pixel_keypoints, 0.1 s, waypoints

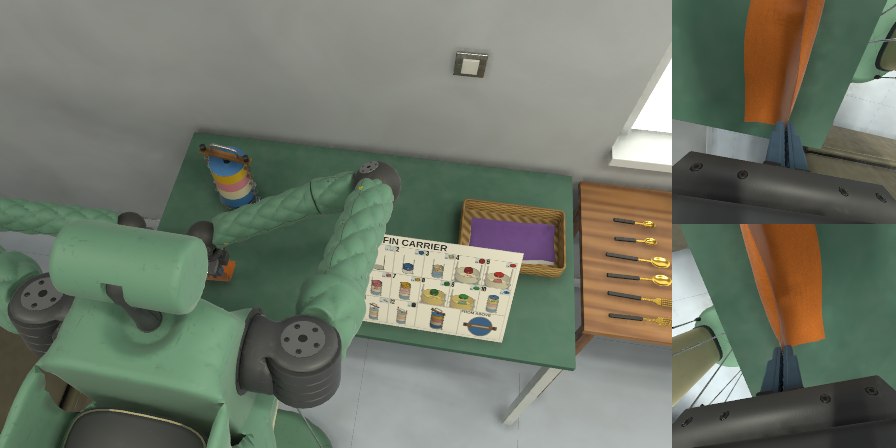R -349 141 1800, 4 51 86, 16 -85 50, 2. L -554 118 1822, 5 52 85, -16 85 -50, 2. Base. Camera 1672, -5 -51 -86

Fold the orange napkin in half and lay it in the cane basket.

R374554503381588502384574504 L305541503315575502319562504 B500501500
